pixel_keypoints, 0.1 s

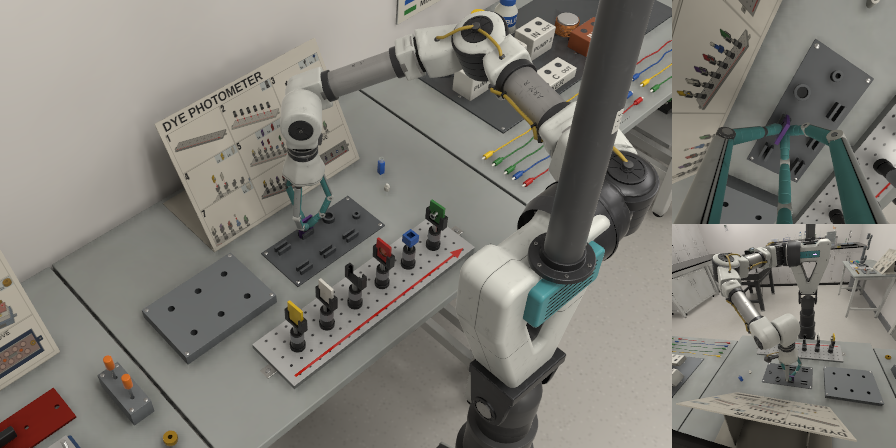R -63 -2 1828, 1 67 74, 67 55 -50, 2, tips 0 -10 199, 4 4 199, -5 4 198. Base. Camera 1406, 0 -67 -75

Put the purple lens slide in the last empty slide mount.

R468426490465482491474492489t500513496i485490493m514490494 B500500500
